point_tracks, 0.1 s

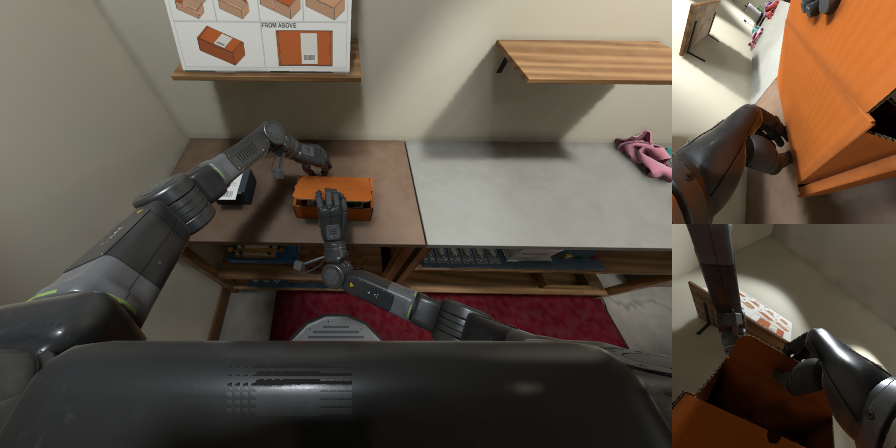R -35 -83 631, -12 -81 57, -2 -57 -82, 0, tips 18 40 123, 27 52 125, 4 51 125, -12 51 122, -26 53 110. L -60 -173 780, 9 30 95, -99 10 7, 13, tips 16 -33 124, 22 -61 125, 4 -61 126, -12 -62 122, -28 -64 109. Base. Head 0 58. Camera 1410, 0 -52 -86
0: (326.9, 228.9, 0.563)
1: (322.9, 195.9, 0.639)
2: (322.5, 191.1, 0.623)
3: (0.018, 0.040, 0.123)
4: (0.027, 0.052, 0.125)
5: (0.004, 0.051, 0.125)
6: (-0.012, 0.051, 0.122)
7: (-0.026, 0.053, 0.110)
10: (311.1, 152.7, 0.666)
11: (313.1, 173.8, 0.782)
12: (322.3, 172.7, 0.779)
13: (0.016, -0.033, 0.124)
14: (0.022, -0.061, 0.125)
15: (0.004, -0.061, 0.126)
16: (-0.012, -0.062, 0.122)
17: (-0.028, -0.064, 0.109)
base: (0.000, 0.000, 0.000)
head: (0.000, 1.013)

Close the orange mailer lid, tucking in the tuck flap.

0: (326.8, 222.8, 0.563)
1: (322.6, 188.1, 0.631)
2: (322.3, 183.4, 0.614)
3: (0.020, 0.070, 0.107)
4: (0.019, 0.035, 0.117)
5: (0.005, 0.041, 0.120)
6: (-0.012, 0.046, 0.120)
7: (-0.026, 0.050, 0.109)
10: (311.3, 153.9, 0.668)
11: (313.2, 174.8, 0.783)
12: (322.5, 173.8, 0.781)
13: (0.017, -0.033, 0.124)
14: (0.023, -0.062, 0.126)
15: (0.004, -0.062, 0.125)
16: (-0.012, -0.061, 0.122)
